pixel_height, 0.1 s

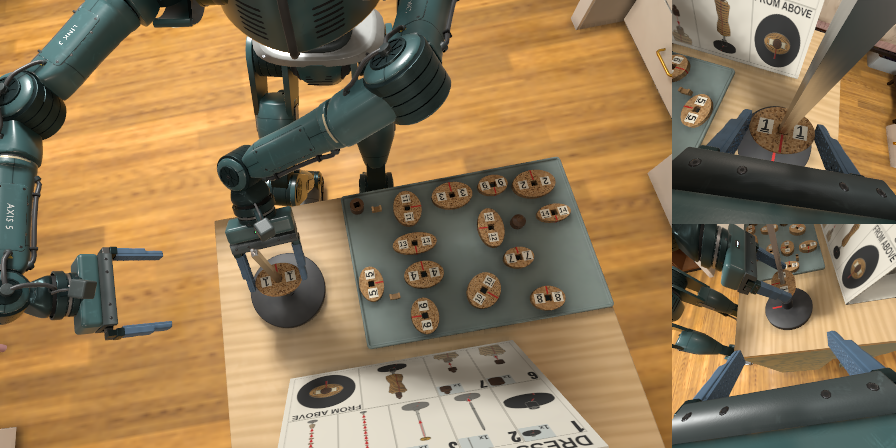R -355 715 147, 68 71 18, 25 0 -97, 110. L -172 784 179, 15 71 -69, -98 0 -21, 83. Base. Camera 900, -8 94 33, 100 9 0

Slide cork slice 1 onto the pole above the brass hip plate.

R157289185 L277278110500500500494
